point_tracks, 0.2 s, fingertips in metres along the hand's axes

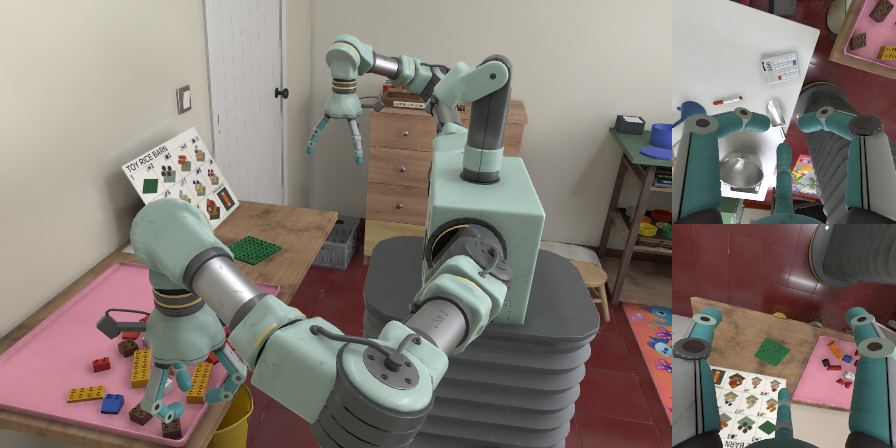R 15 -192 1450, -3 90 44, -50 37 -79, 142, tips 0 -82 147, 71 41 147, -71 41 147. L -184 227 720, -3 90 43, -51 -38 77, 34, tips 0 25 132, 22 -13 132, -22 -13 132. Base. Camera 777, 3 -91 -42
0: (342.5, 102.4, 1.398)
1: (355.6, 140.7, 1.514)
2: (324.9, 157.3, 1.386)
3 thumb: (0.000, -0.082, 0.147)
4 index: (0.071, 0.041, 0.147)
5 middle: (-0.071, 0.041, 0.147)
10: (182.6, 322.7, 0.669)
11: (184.5, 387.4, 0.741)
12: (197.9, 413.9, 0.699)
13 thumb: (0.000, 0.025, 0.132)
14 index: (0.022, -0.013, 0.132)
15 middle: (-0.022, -0.013, 0.132)
base: (0.000, 0.000, 0.000)

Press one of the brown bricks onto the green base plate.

0: (341.7, 103.1, 1.407)
1: (354.9, 141.5, 1.523)
2: (324.2, 157.6, 1.395)
10: (182.5, 317.3, 0.676)
11: (184.5, 382.6, 0.747)
12: (197.7, 408.2, 0.705)
14 index: (0.022, -0.012, 0.132)
15 middle: (-0.022, -0.012, 0.132)
base: (0.012, -0.037, -0.033)
